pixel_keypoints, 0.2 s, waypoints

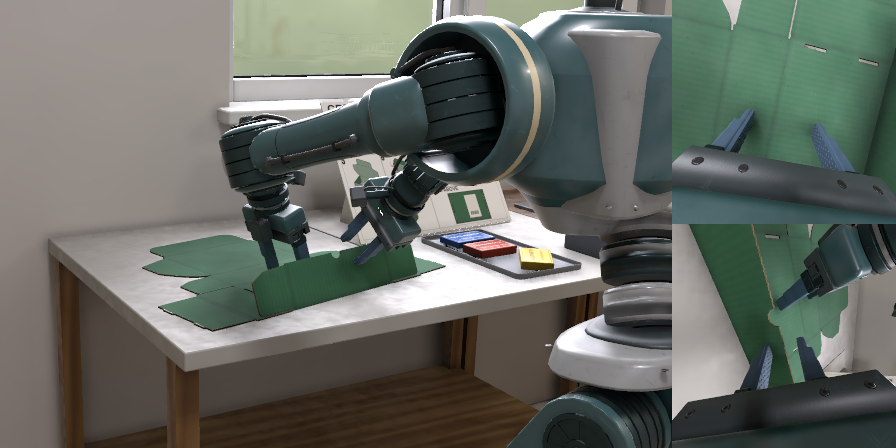R 32 37 1525, -51 57 64, -48 -81 33, 35. L -81 76 1583, 22 86 46, 69 19 -69, 79. Base. Camera 465, 3 -97 -23

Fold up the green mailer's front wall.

R549473511518556510504520509 L437485501474585500434565502 B499499500
